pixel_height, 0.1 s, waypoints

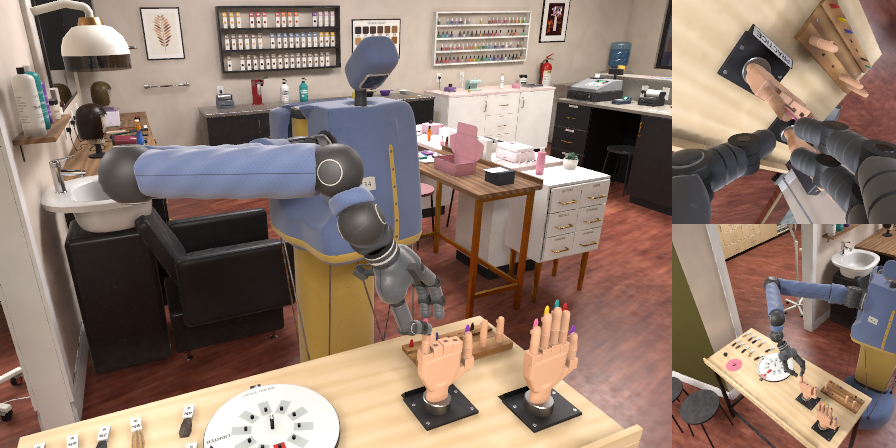R 164 518 818, 49 84 22, 42 -45 79, 14, tips 0 -19 177, 15 18 178, -15 17 178. Base. Camera 767, -1 36 93, 100 2 0

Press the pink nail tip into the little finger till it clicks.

R426321240500500500501t500500500i500499500m500499499 B500500500
